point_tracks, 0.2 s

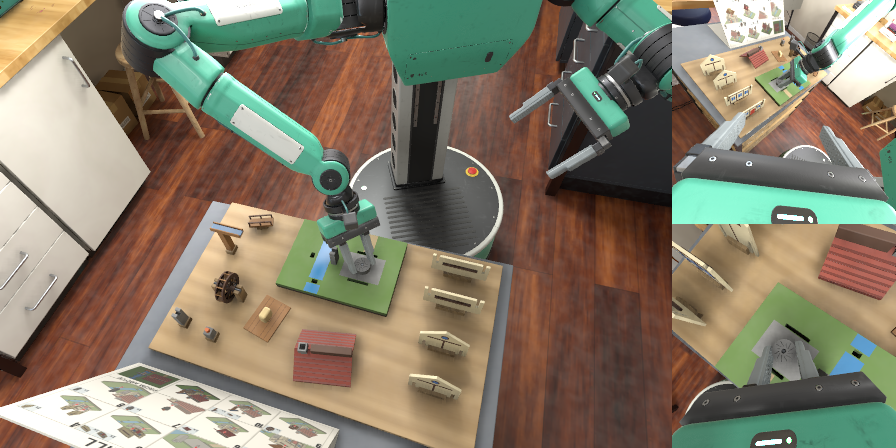R 53 80 916, 30 85 44, -90 41 -18, 33. L 335 -136 742, -72 51 47, -34 -85 40, 110. Camera 848, -9 -56 -82
0: (343.8, 211.7, 0.864)
1: (371.7, 256.3, 0.921)
2: (349.0, 267.1, 0.911)
10: (607.0, 95.3, 0.686)
11: (515.3, 112.9, 0.769)
12: (556.1, 173.0, 0.716)

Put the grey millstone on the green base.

0: (343.9, 211.8, 0.864)
1: (364.7, 259.6, 0.918)
2: (356.0, 263.7, 0.915)
10: (607.0, 95.4, 0.686)
11: (515.3, 113.0, 0.769)
12: (556.1, 173.1, 0.716)
